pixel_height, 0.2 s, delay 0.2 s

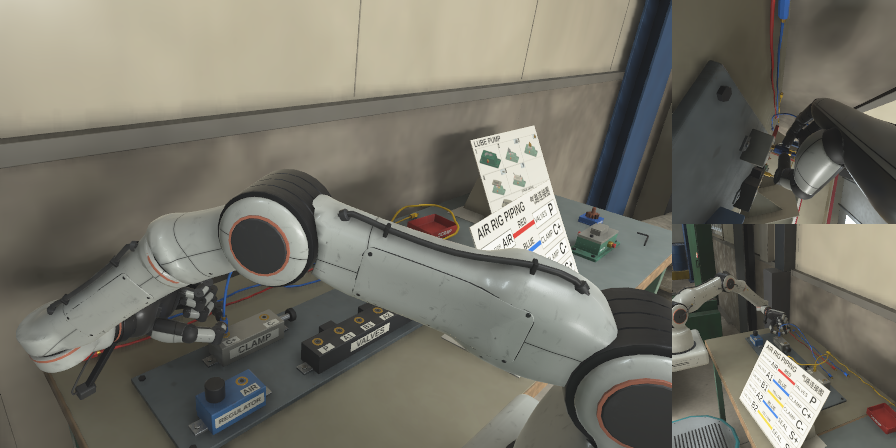R -171 550 734, 91 35 21, -22 -4 98, 0, tips 22 50 153, 25 84 156, 8 57 91, -14 61 80, -31 59 73. Base. Camera 627, 2 42 91, 100 -5 0

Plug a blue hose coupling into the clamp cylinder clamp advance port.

R229322076496500499504t501496500i500502501m501501508r500499505l499499505 B500500500
